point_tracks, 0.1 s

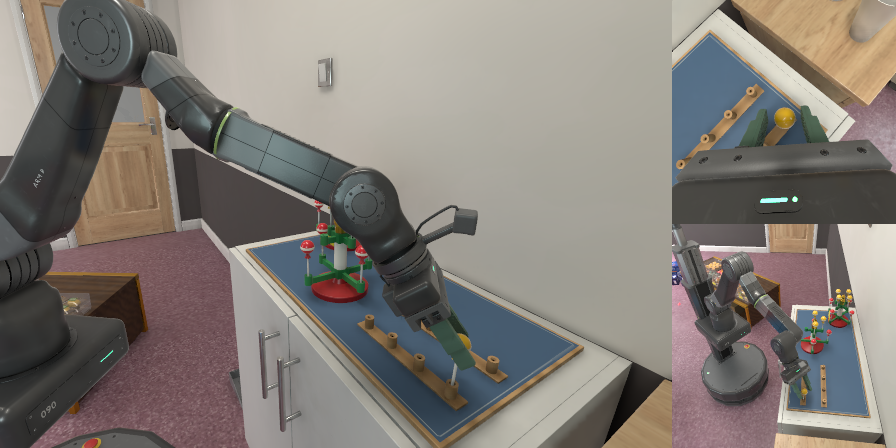R 158 153 440, 56 81 14, -20 30 -93, 44. Base. Camera 378, 2 -95 -32
0: (408.9, 268.5, 0.423)
1: (455.8, 328.4, 0.470)
2: (462.5, 360.0, 0.411)
base: (0.000, 0.000, 0.000)

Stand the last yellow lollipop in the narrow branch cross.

0: (408.7, 269.1, 0.423)
1: (456.7, 333.4, 0.460)
2: (461.1, 354.3, 0.421)
